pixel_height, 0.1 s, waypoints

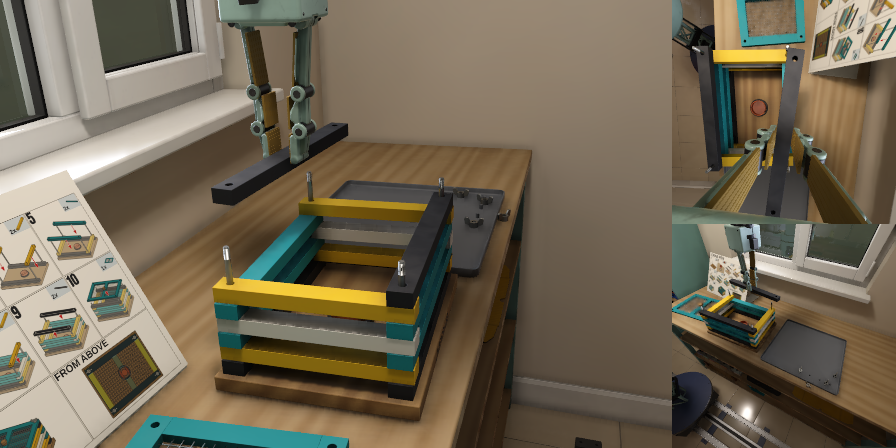R -81 221 870, 0 100 1, -90 0 43, 29. Base. Camera 492, -2 37 93, 100 5 0

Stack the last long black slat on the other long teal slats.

R269158257498486500483 B500500500
